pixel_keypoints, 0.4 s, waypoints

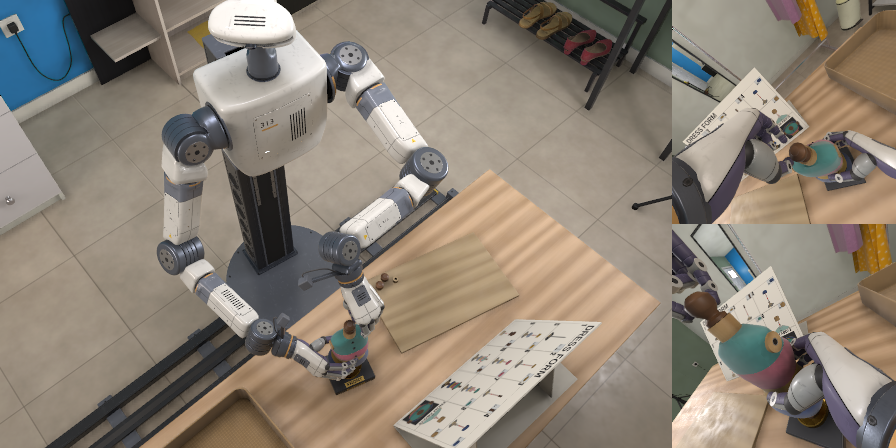R 28 325 1594, 86 -15 49, 42 76 -50, 51, tips 16 13 124, 22 78 126, 5 80 125, -12 80 121, -27 76 109. L 52 239 1473, 0 54 84, -55 -71 45, 11, tips 11 -30 123, 15 -70 125, 7 -43 75, -10 -40 66, -22 -39 60. Base. Camera 1673, 0 -54 -84

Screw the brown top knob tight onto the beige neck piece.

R469706504505675502514702507t496537490i499482497m499487498r501496500l500499500 L506609505502633506511651504t504506501i500500500m500500499r500500500l500500500 B500500500
